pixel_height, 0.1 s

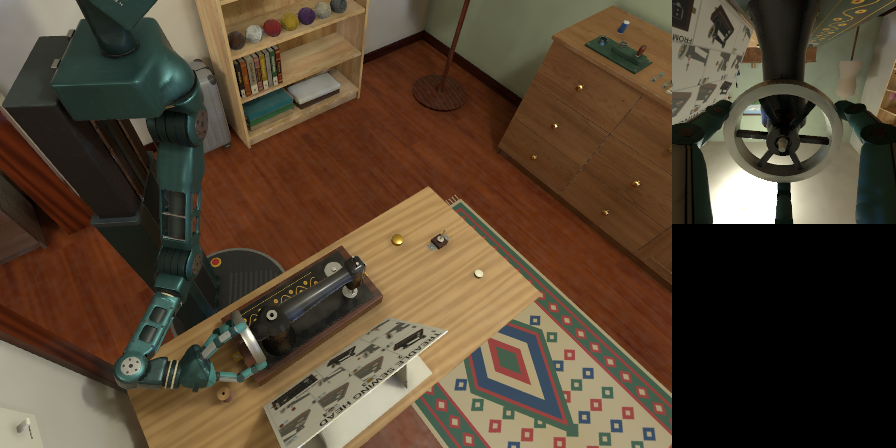R -185 913 274, 82 -1 57, -49 -50 71, 128, tips 0 -73 153, 62 36 154, -62 36 154. Base. Camera 1113, 2 84 55, 100 -3 0

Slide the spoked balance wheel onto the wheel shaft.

R244337202500500500485t499546497i444466489m559459486 B500500500
